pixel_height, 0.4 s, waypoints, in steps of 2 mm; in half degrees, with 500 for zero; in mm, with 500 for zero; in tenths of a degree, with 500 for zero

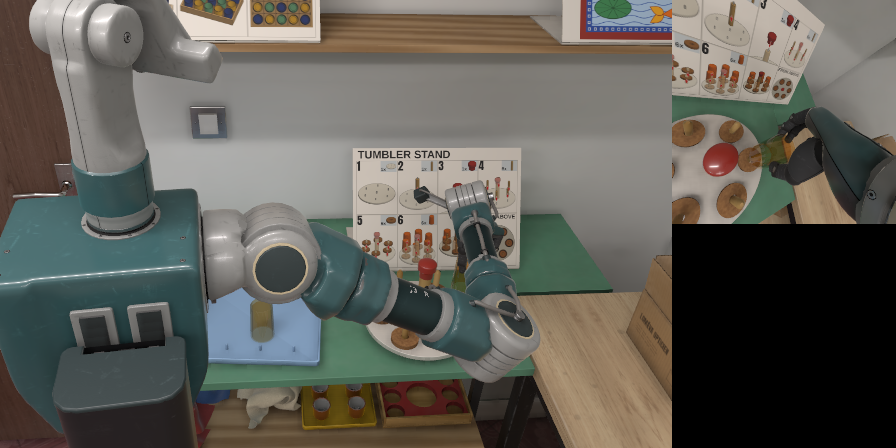R 307 792 1039, 1 100 -3, 56 2 83, 39, tips 16 19 124, 24 74 125, 6 73 125, -10 43 56, -22 42 51. Base. Camera 1867, 2 56 83, 100 -4 0

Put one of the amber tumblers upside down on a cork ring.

R466268526500500500486t501516497i499491498m500492497r500500500l500500500 B500500500
